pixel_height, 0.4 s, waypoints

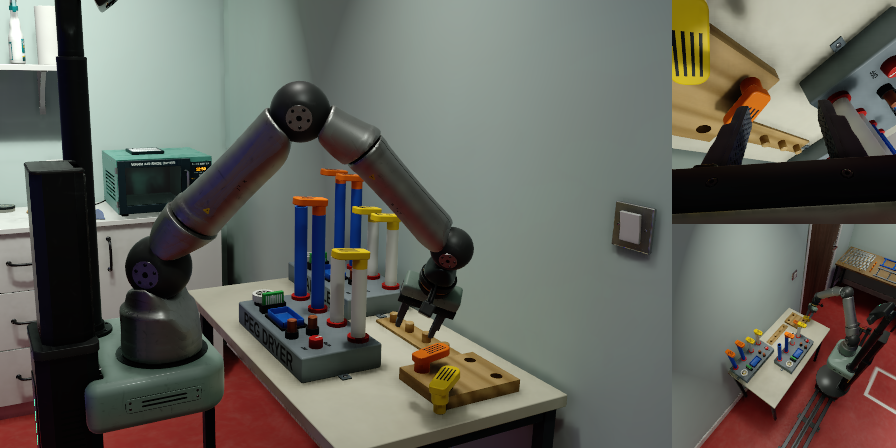R 170 499 1298, -19 85 49, -95 -29 12, 57. Base. Camera 662, 0 22 98, 100 -2 0

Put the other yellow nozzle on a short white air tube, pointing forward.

R434350130458526489500 B500500500
